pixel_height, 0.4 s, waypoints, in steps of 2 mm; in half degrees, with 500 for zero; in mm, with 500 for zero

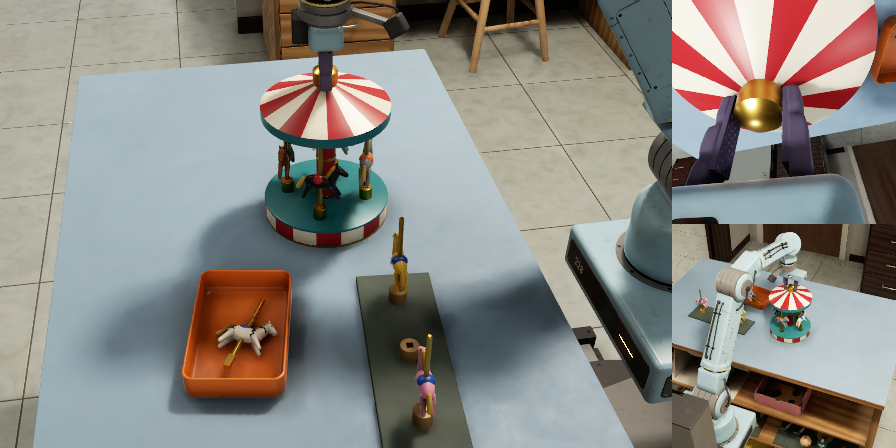R -14 574 1028, 0 100 -1, 5 -1 -100, 32. Camera 1622, 0 62 78, 100 0 0

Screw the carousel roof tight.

R316077524500599499492
